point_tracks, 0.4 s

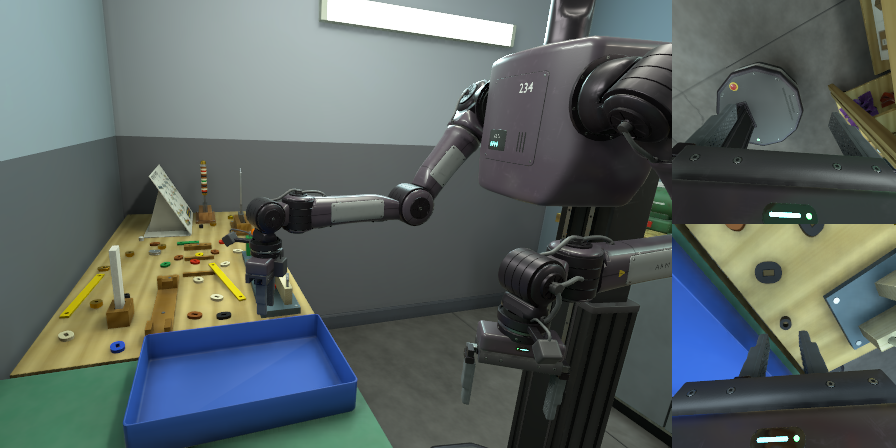R -158 181 850, -5 96 26, 19 -25 95, 34. L 264 274 585, -5 96 26, -98 -10 20, 110. Base. Camera 1252, 5 -97 -26
0: (264.6, 253.3, 0.818)
1: (260.1, 309.3, 0.824)
2: (268.9, 298.4, 0.875)
10: (519.3, 331.2, 0.554)
11: (462.1, 392.5, 0.598)
12: (551.7, 408.5, 0.572)
base: (0.000, 0.000, 0.000)

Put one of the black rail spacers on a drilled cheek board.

0: (264.6, 255.2, 0.820)
1: (260.1, 311.1, 0.826)
2: (268.9, 300.1, 0.878)
10: (519.2, 331.2, 0.554)
11: (462.1, 392.5, 0.597)
12: (551.7, 408.5, 0.572)
